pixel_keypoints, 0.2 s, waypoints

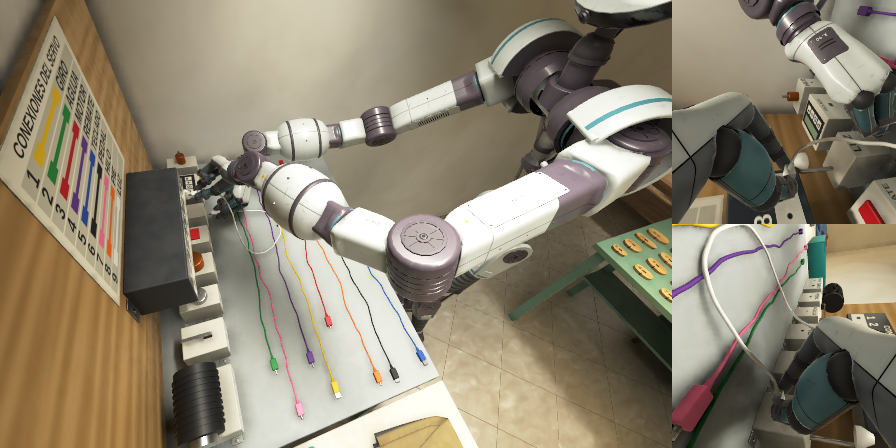R -394 -45 1036, -78 59 21, 39 72 -58, 3, tips 22 42 153, 24 73 155, 9 56 81. L -394 -97 885, -82 51 27, 32 79 -53, 2, tips 22 -41 153, 24 -73 155, 9 -55 81. Base. Camera 869, 14 -63 -76

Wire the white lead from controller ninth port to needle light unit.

R408445501382477497383481502t502507498i501493498m500499499 L392415490362451499363445495t502493499i501507498m500500501 B500500500
